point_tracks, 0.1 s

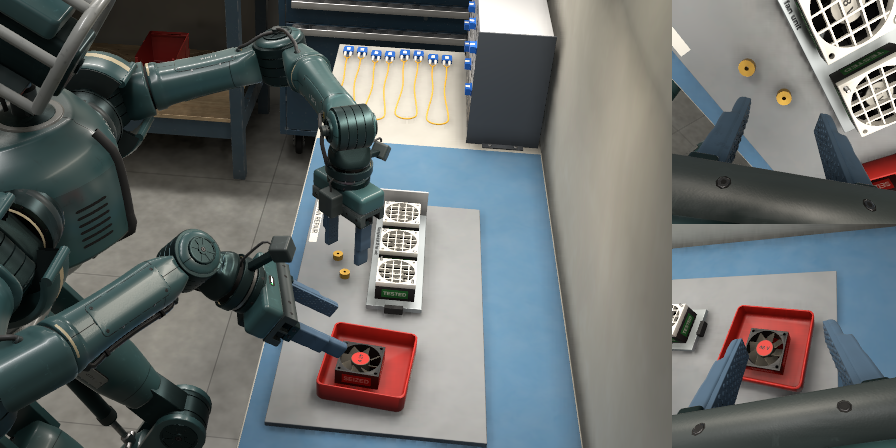R -7 130 1172, 80 42 43, 14 57 -81, 68. L 15 34 1424, -2 82 57, 65 45 -61, 58. Base. Camera 917, 2 -82 -58
0: (250.4, 289.1, 1.120)
1: (325.1, 303.4, 1.208)
2: (334.6, 349.3, 1.136)
10: (347.5, 179.1, 1.356)
11: (361.9, 257.0, 1.400)
12: (328.6, 233.4, 1.448)
base: (0.000, 0.000, 0.000)

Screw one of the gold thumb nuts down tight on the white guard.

10: (347.1, 184.0, 1.360)
11: (360.9, 260.9, 1.406)
12: (329.1, 238.3, 1.452)
